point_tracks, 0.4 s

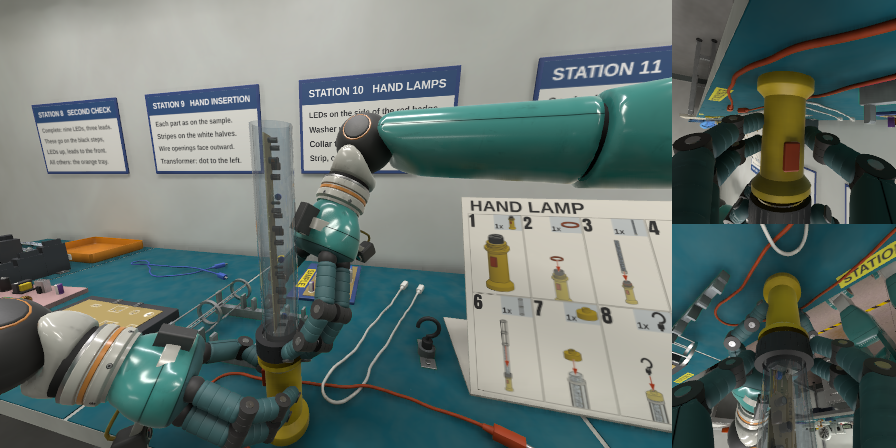R -55 115 262, -39 91 -15, 65 15 -74, 48, tips 0 -34 146, 12 31 147, -12 32 147. L -65 181 270, 85 37 38, -33 -19 92, 32, tips 0 25 145, 12 -24 146, -12 -24 146. Base. Camera 284, 0 -98 -20
0: (328.0, 227.7, 0.280)
1: (270.6, 314.6, 0.287)
2: (302.2, 344.9, 0.236)
3: (0.000, -0.034, 0.146)
4: (0.012, 0.031, 0.147)
5: (-0.012, 0.032, 0.147)
10: (157.2, 368.6, 0.225)
11: (275.2, 366.9, 0.294)
12: (280.2, 404.2, 0.246)
13: (0.000, 0.025, 0.145)
14: (0.012, -0.024, 0.146)
15: (-0.012, -0.024, 0.146)
base: (0.000, 0.000, 0.000)

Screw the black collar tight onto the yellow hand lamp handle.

0: (338.8, 232.1, 0.258)
1: (282.3, 316.6, 0.283)
2: (289.1, 345.0, 0.236)
3: (0.000, -0.014, 0.140)
4: (0.012, 0.017, 0.144)
5: (-0.012, 0.017, 0.144)
10: (157.1, 368.5, 0.225)
11: (275.8, 371.3, 0.287)
12: (279.4, 397.7, 0.253)
13: (0.000, -0.007, 0.130)
14: (0.012, 0.002, 0.135)
15: (-0.012, 0.004, 0.134)
